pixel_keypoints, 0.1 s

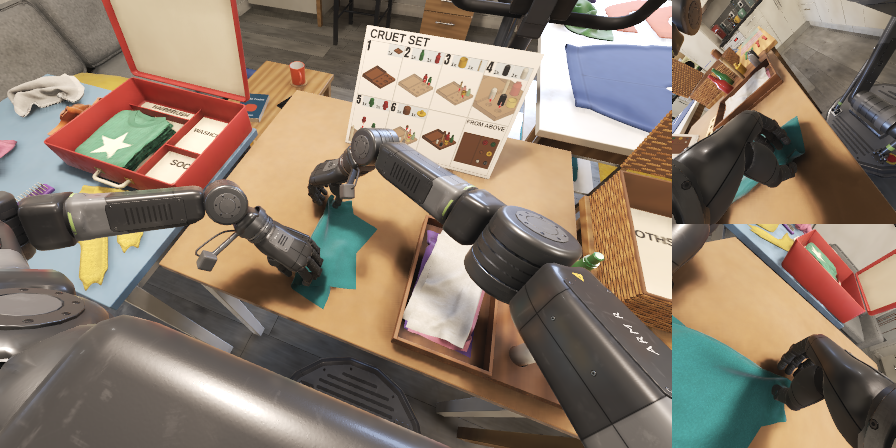R -20 -55 727, 4 56 83, -93 -29 24, 24, tips 15 27 124, 21 67 125, 4 67 125, -13 67 122, -28 69 109. L -83 111 624, 8 57 82, -93 -26 27, 28, tips 15 -25 124, 21 -68 126, 4 -68 125, -13 -69 122, -28 -71 110. Base. Head 20 54. Camera 608, -1 -55 -84

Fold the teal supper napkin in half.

R487408482501465483482457486t500497500i500503500m500503500r500503500l500503500 L447530486449567489472579486t500501500i500499500m500499500r500499500l500499500 B500500500 E499500
